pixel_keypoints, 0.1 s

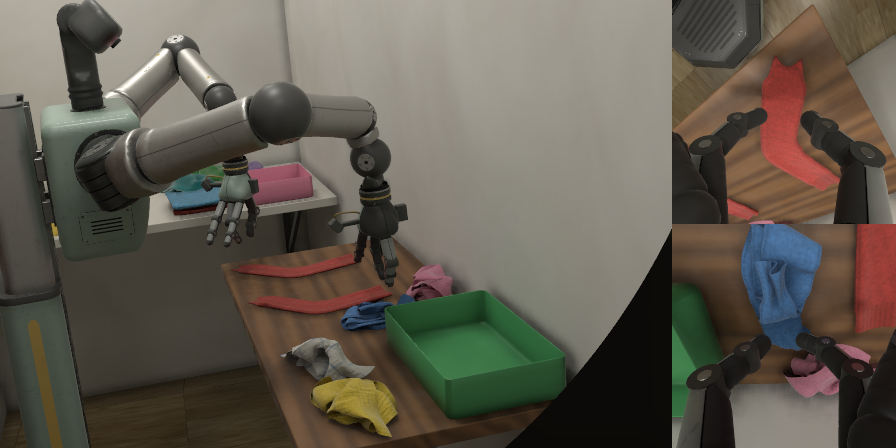R 96 98 1785, 13 95 28, -29 -24 93, 22, tips 0 -21 145, 23 101 131, 0 19 147, -23 100 131. L -216 22 2156, 9 96 27, 47 -28 84, 30, tips 0 25 145, 23 -103 129, 0 -23 147, -23 -100 131. Base. Camera 686, -9 -96 -27

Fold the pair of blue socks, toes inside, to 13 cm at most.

R547483502554575503547568499t500504500i500502497m500496499r500502497 L401439500413508499403516501t500500500i500501500m500500500r500497498 B500500500
